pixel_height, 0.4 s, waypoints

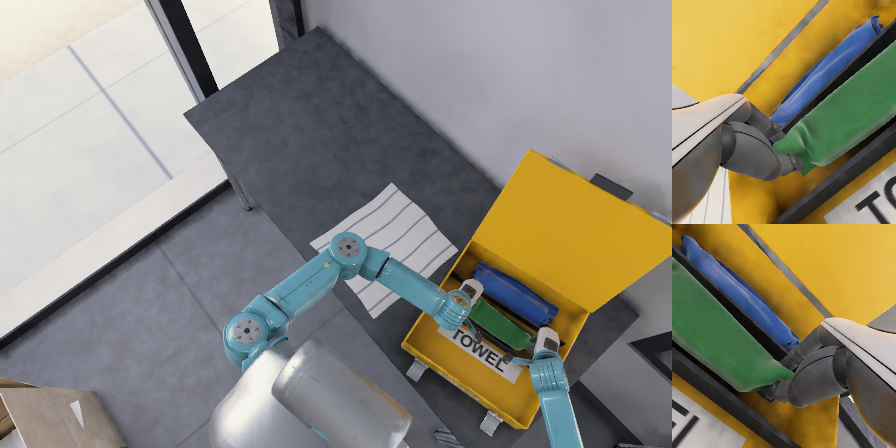R 465 1276 176, 0 100 0, 57 0 82, 0, tips 16 35 126, 21 49 125, 6 49 126. L 300 1277 300, 0 100 0, -63 0 -78, 0, tips 17 -38 125, 21 -53 126, 6 -46 125. Base. Camera 1339, -4 92 39, 100 4 0

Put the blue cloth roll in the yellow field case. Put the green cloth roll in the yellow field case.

R531345053500500500500t502535484i497478489m499489494 L463300053501501500500t502468485i498522489m499510494 B500500500
